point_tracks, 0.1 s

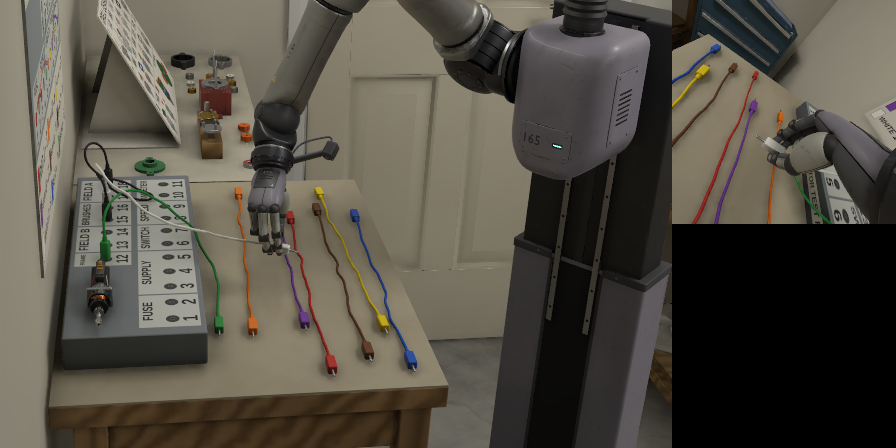R -90 32 1687, 6 95 31, -23 31 -92, 8, tips 13 29 104, 20 50 105, 5 51 105, -8 34 52. Base. Camera 1700, 5 -90 -42
0: (269.1, 167.5, 1.650)
1: (277.8, 241.2, 1.700)
2: (272.6, 247.5, 1.674)
3: (0.013, 0.029, 0.104)
4: (0.020, 0.050, 0.105)
5: (0.005, 0.051, 0.105)
6: (-0.008, 0.034, 0.052)
base: (0.000, 0.000, 0.000)

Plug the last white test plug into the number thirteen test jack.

0: (277.3, 123.8, 1.625)
1: (262.8, 199.8, 1.669)
2: (259.4, 203.0, 1.650)
3: (0.015, 0.043, 0.099)
4: (0.018, 0.042, 0.102)
5: (0.005, 0.044, 0.102)
6: (-0.008, 0.034, 0.051)
